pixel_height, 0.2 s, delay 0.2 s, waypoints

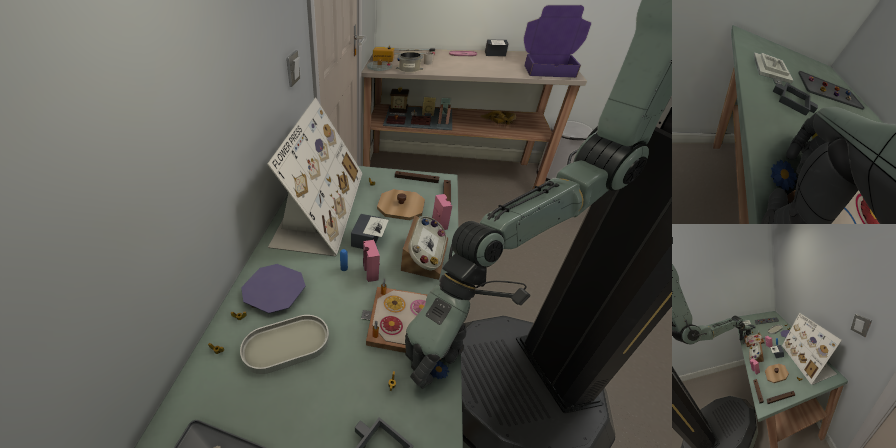R 173 679 383, 7 99 -10, -77 -1 -64, 28, tips 22 23 129, 22 89 131, 8 52 90, -14 48 80. Base. Camera 677, -2 62 78, 100 4 0

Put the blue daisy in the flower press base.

R436370000500499501494t500504500i500495500m500500500r500500500
